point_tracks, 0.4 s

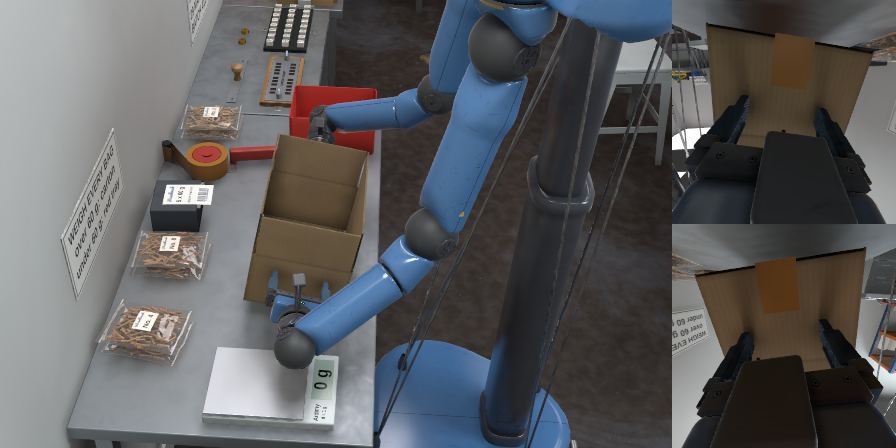R -56 -80 1931, -12 80 -59, 96 23 12, 94. L -75 124 1689, 0 -44 90, -97 -23 -12, 94. Base. Camera 2112, 2 -77 -64
0: (317.7, 150.2, 2.002)
1: (286.9, 182.7, 1.924)
2: (334.5, 194.5, 1.938)
10: (295.8, 316.1, 1.581)
11: (270.7, 278.0, 1.683)
12: (325.3, 290.3, 1.696)
base: (0.000, 0.000, 0.000)

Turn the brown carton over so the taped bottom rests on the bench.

0: (315.4, 161.2, 2.021)
1: (287.5, 198.9, 1.952)
2: (336.0, 201.6, 1.950)
10: (293.6, 327.9, 1.603)
11: (271.2, 294.6, 1.712)
12: (326.5, 297.2, 1.709)
